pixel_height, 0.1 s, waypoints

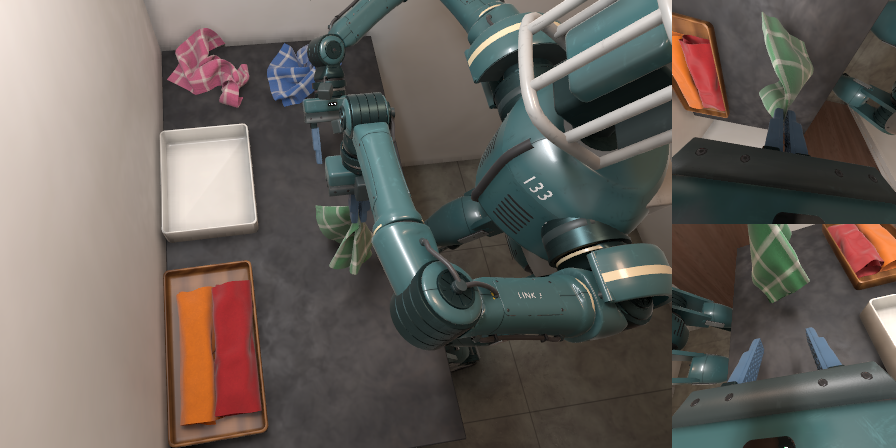R 55 925 580, 13 62 -78, -99 1 -16, 60. L 88 814 393, 4 95 -30, 99 1 16, 5. Camera 1063, 5 91 42, 100 -6 0

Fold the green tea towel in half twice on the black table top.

L357213249501500500502
